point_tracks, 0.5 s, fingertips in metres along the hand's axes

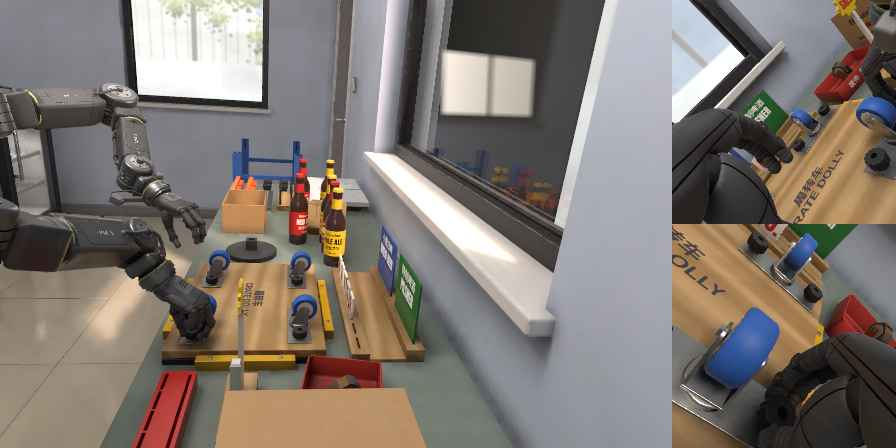R -268 201 831, -7 95 31, 100 6 2, 17, tips 11 24 104, 22 52 105, 5 54 105, -9 36 47, -19 35 43. L -329 38 985, 28 95 15, -87 19 45, 50, tips 13 -8 104, 20 -71 105, 5 -71 105, -8 -34 56, -18 -33 50. Base. Camera 519, 6 -95 -31
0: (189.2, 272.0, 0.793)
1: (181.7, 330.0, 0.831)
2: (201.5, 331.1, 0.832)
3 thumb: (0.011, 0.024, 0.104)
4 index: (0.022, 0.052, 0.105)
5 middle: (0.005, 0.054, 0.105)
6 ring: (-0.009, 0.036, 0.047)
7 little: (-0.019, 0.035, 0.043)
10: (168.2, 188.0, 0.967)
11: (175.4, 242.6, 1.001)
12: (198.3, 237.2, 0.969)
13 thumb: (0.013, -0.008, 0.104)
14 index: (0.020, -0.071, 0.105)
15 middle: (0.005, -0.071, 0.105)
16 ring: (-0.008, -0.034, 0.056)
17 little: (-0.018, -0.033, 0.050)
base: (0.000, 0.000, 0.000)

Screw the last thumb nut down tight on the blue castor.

0: (189.0, 272.2, 0.791)
1: (179.4, 330.2, 0.828)
2: (203.2, 331.8, 0.828)
3 thumb: (0.012, 0.020, 0.103)
4 index: (0.022, 0.057, 0.105)
5 middle: (0.005, 0.058, 0.105)
7 little: (-0.018, 0.036, 0.043)
10: (168.1, 188.0, 0.966)
11: (175.4, 242.7, 1.000)
12: (198.2, 237.2, 0.968)
13 thumb: (0.012, -0.007, 0.104)
14 index: (0.019, -0.071, 0.105)
15 middle: (0.006, -0.071, 0.105)
16 ring: (-0.009, -0.034, 0.055)
17 little: (-0.017, -0.033, 0.050)
